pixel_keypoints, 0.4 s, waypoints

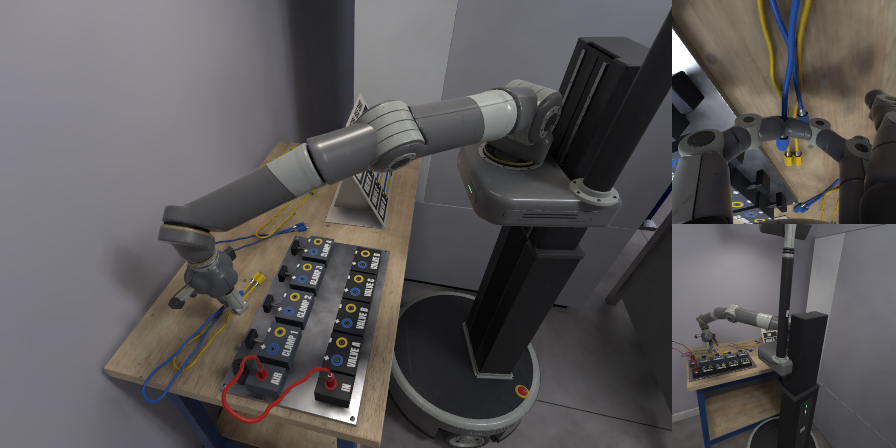R -261 190 858, 3 66 75, -80 -43 42, 0, tips 0 -11 159, 30 96 176, 0 9 161, -30 97 175. Base. Camera 747, -2 -76 -65

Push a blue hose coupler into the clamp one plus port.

R377573494394618495388611495t500518487i500499501m500472479r500498501 B500500500
